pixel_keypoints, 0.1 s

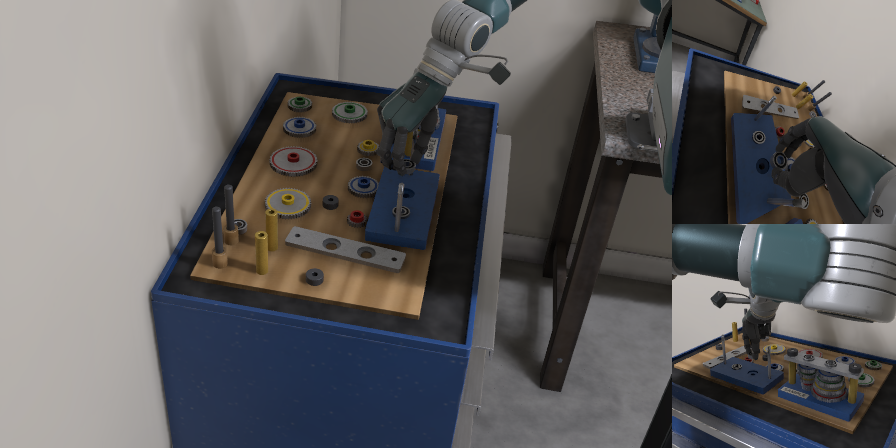R 114 -100 1319, -4 78 63, -77 37 -51, 21, tips 15 29 124, 24 65 125, 6 65 124, -10 43 56, -22 42 51. Base. Camera 831, 3 -78 -62

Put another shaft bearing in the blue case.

R576333513575423509563432515t501511497i499493499m500496499r500501500l500500500 B500500500
